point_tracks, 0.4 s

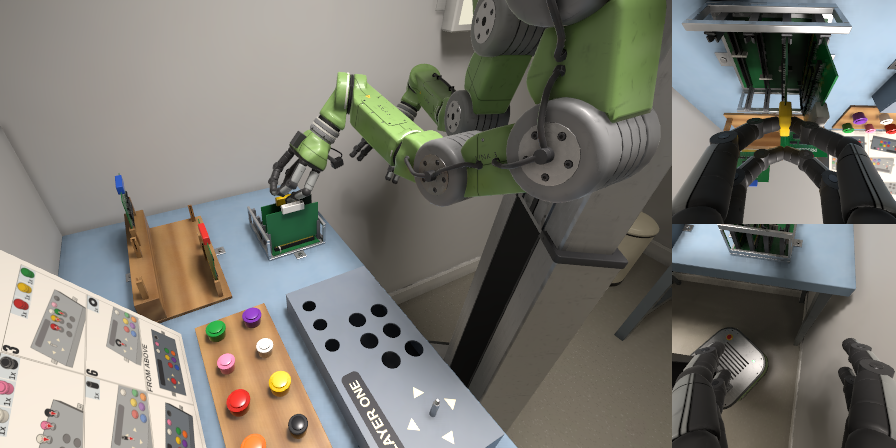R 107 -164 1009, -49 84 23, -61 -52 59, 126, tips 18 -74 147, 18 74 147, -18 74 147, -18 -74 147. L -120 -66 778, -59 78 22, 46 54 -70, 4, tips 19 11 143, 18 -10 143, -18 -4 141, -18 5 142. Base. Camera 551, 3 -80 -60
0: (395.7, 126.5, 0.982)
1: (391.4, 176.3, 0.966)
2: (356.3, 154.3, 1.052)
3: (0.018, -0.074, 0.147)
4: (0.018, 0.074, 0.147)
5: (-0.018, 0.074, 0.147)
6: (-0.018, -0.074, 0.147)
10: (311.6, 147.2, 0.751)
11: (282.0, 195.6, 0.769)
12: (278.0, 190.1, 0.786)
13: (0.019, 0.011, 0.143)
14: (0.018, -0.010, 0.143)
15: (-0.018, -0.004, 0.141)
16: (-0.018, 0.005, 0.142)
base: (0.000, 0.000, 0.000)

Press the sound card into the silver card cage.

0: (395.9, 126.6, 0.982)
1: (391.5, 176.4, 0.966)
2: (356.4, 154.3, 1.053)
10: (311.8, 146.3, 0.751)
11: (282.2, 194.6, 0.769)
12: (278.1, 189.1, 0.786)
13: (0.019, 0.012, 0.144)
14: (0.018, -0.011, 0.143)
15: (-0.018, -0.005, 0.142)
16: (-0.018, 0.006, 0.142)
